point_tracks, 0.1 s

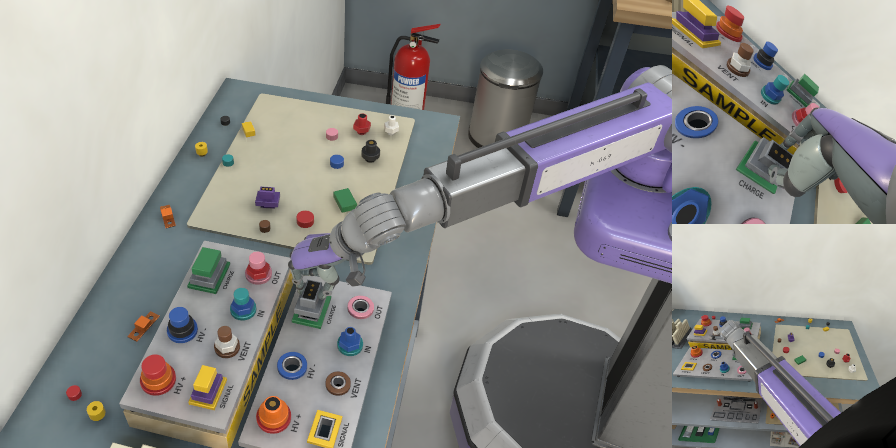R -45 118 1273, -1 69 73, -96 -20 17, 6, tips 16 28 122, 16 65 123, 7 33 70, -8 29 65, -17 31 57. Base. Camera 1086, 1 -69 -72
0: (308.9, 244.5, 1.186)
1: (317.1, 290.8, 1.271)
2: (303.0, 287.6, 1.275)
3: (0.016, 0.028, 0.122)
4: (0.016, 0.065, 0.123)
5: (0.007, 0.033, 0.070)
6: (-0.008, 0.029, 0.065)
7: (-0.017, 0.031, 0.057)
base: (0.000, 0.000, 0.000)

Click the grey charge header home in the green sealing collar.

0: (309.0, 245.7, 1.188)
1: (315.5, 291.4, 1.274)
2: (304.8, 289.0, 1.277)
3: (0.018, 0.045, 0.117)
4: (0.018, 0.049, 0.119)
6: (-0.009, 0.029, 0.063)
7: (-0.016, 0.030, 0.058)
